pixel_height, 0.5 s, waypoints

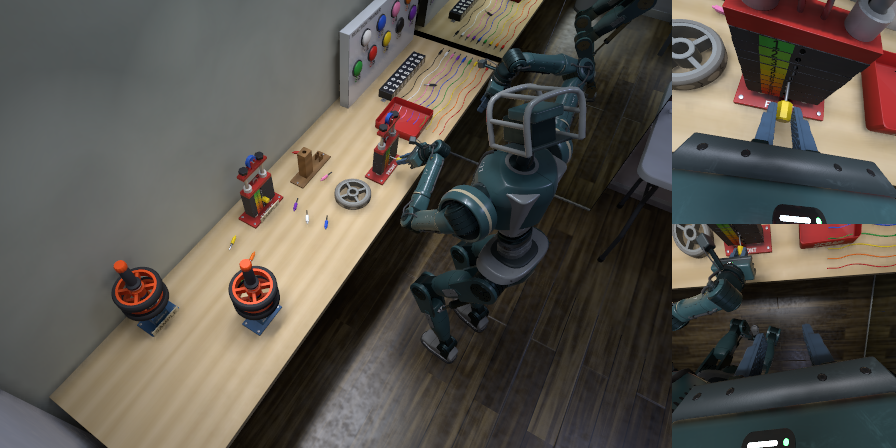R 531 1137 1368, -25 96 11, 39 -1 92, 50. L 259 1428 1364, -62 68 39, 53 0 85, 21. Base. Camera 1521, -1 81 59, 100 1 0

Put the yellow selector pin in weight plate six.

L398158093500500500480 B500500500
